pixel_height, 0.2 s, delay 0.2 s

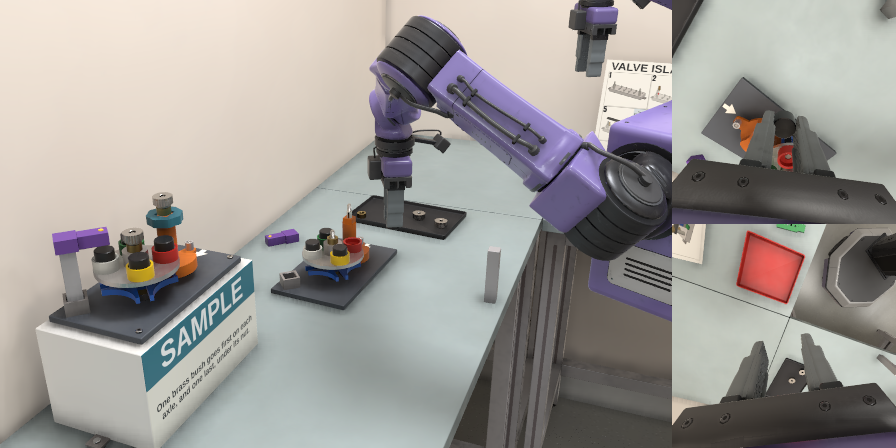R 504 328 1499, 0 100 0, 13 0 -99, 40. L 97 539 1244, 0 100 0, 8 0 -100, 24. Base. Camera 653, -1 41 91, 100 1 0

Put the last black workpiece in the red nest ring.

R587067325 L353220120500482500491 B500500500
